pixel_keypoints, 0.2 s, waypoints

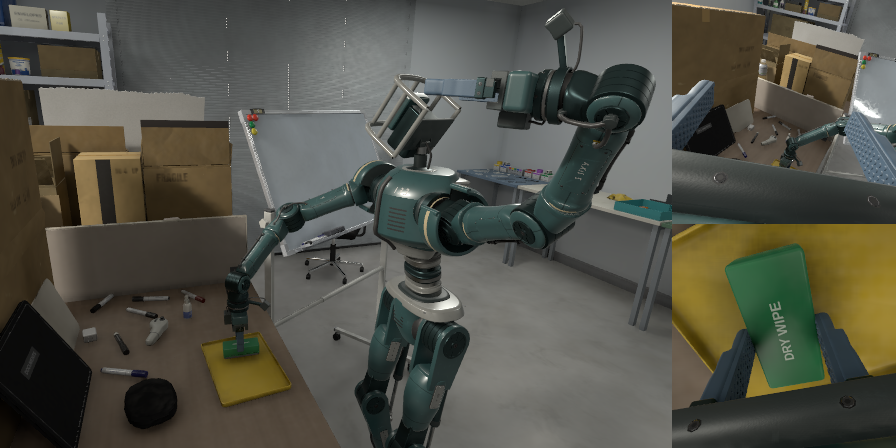R -308 380 1375, -3 96 28, 29 28 -92, 51. L 169 -194 625, -78 -23 58, 62 -16 77, 110. Base. Camera 809, 4 -96 -28

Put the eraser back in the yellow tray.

R403629501403671498404686505 L701307500 B500500500
